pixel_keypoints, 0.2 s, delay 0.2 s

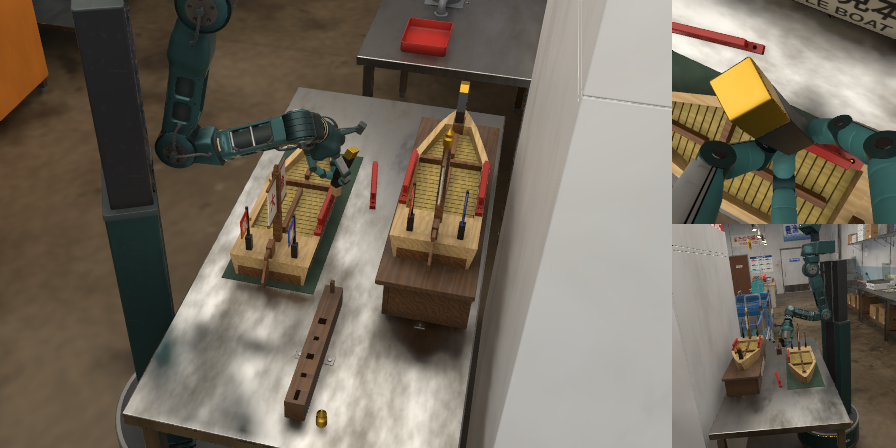R -6 -119 1898, 21 60 77, -33 79 -52, 11, tips 0 -5 151, 25 15 151, -5 3 151. Base. Camera 1294, 2 -77 -64

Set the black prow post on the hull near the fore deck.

R483335547492370551490393546t500527479i464479476m534481467
